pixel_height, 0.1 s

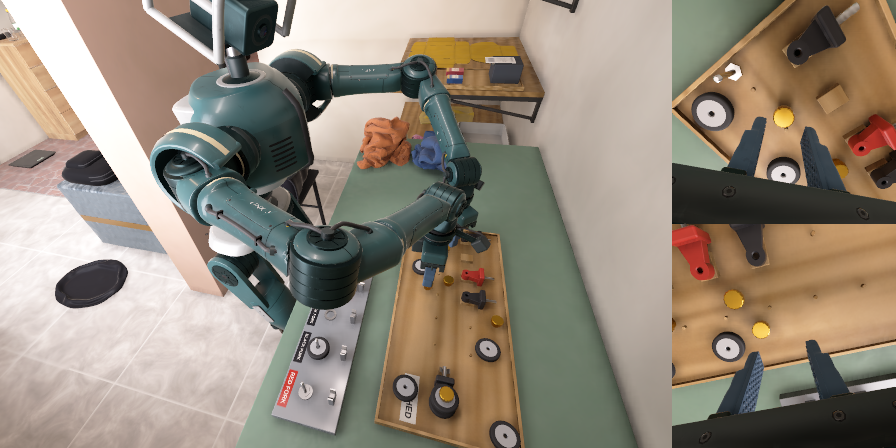R 168 595 457, -1 100 0, -27 -1 -96, 45. L 254 635 604, 0 100 1, 41 1 -91, 37. Base. Camera 703, -5 68 73, 100 7 0

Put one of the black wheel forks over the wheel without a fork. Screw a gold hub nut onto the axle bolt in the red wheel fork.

R451276103500500499500 L447236069
